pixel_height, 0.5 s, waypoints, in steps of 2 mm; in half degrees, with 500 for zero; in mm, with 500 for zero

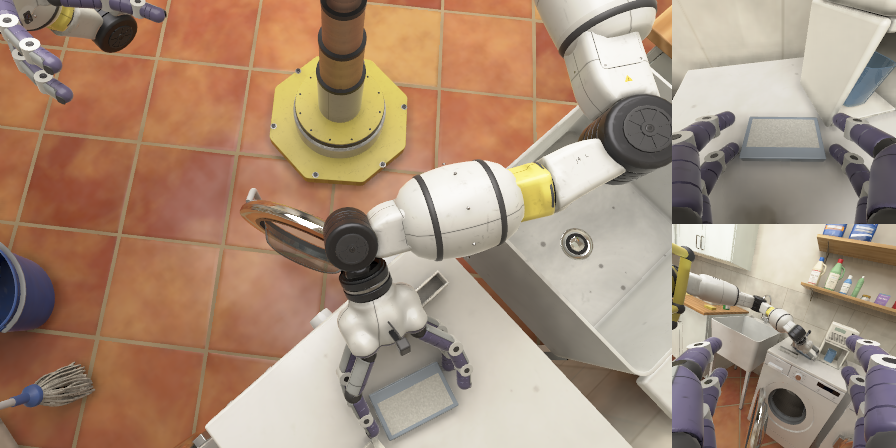R -359 647 476, 89 7 -45, -41 -32 -85, 202, tips 29 -117 235, 29 116 235, -29 116 235, -29 -116 235. L 149 924 -87, 36 56 -75, -90 0 -43, 162, tips 29 93 234, 29 -95 235, -29 -93 234, -29 95 234. Camera 1817, 1 97 25, 100 -1 0

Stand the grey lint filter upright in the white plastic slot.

R105034585 L409390445500502500473t500490501i500517500m500510500r500487500
